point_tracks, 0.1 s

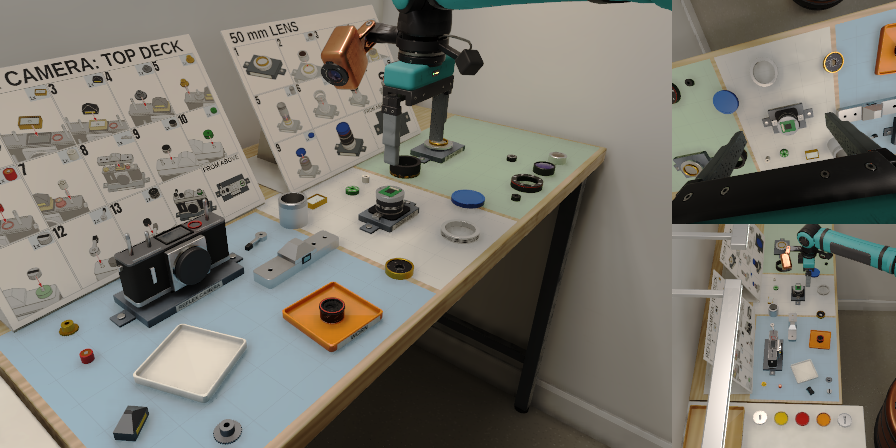R 117 -118 779, 1 87 49, -65 38 -66, 110. Camera 419, -1 -87 -49
0: (420.3, 59.4, 0.720)
1: (437.1, 131.1, 0.822)
2: (388.7, 155.7, 0.736)

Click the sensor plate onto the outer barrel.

done
